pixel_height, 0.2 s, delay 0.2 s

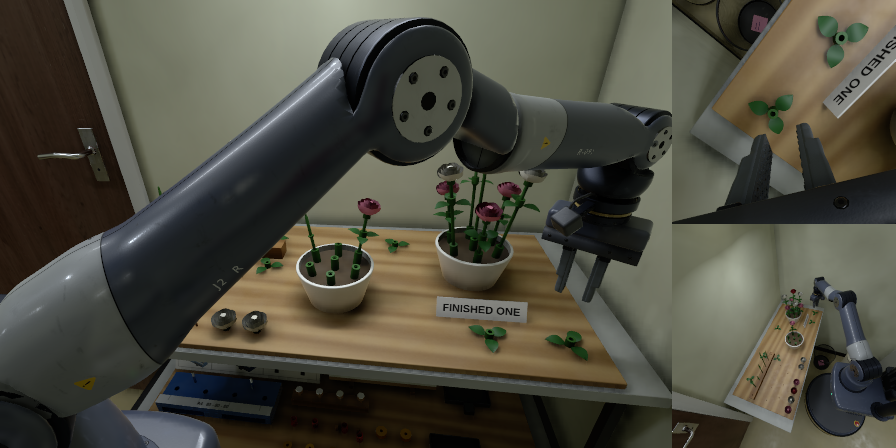R 338 355 432, 0 100 0, -75 0 67, 25. Base. Camera 477, -2 48 88, 100 4 0

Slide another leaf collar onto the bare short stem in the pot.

R580319064501491501500 B500500500
